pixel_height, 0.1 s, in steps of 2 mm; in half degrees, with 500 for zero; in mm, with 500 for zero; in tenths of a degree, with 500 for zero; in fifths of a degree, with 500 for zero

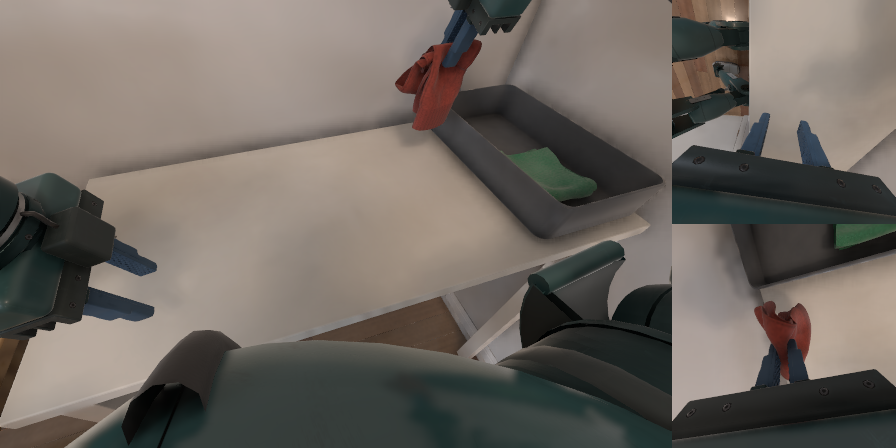R 175 165 491, -12 93 36, 28 38 -88, 12. L -205 270 144, 19 96 20, -26 -15 95, 40. Base. Head -23 49. Camera 1171, 0 76 65, 100 0 0

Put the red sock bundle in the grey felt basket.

R474047502501500500495 L138287450 B500500500 E501500
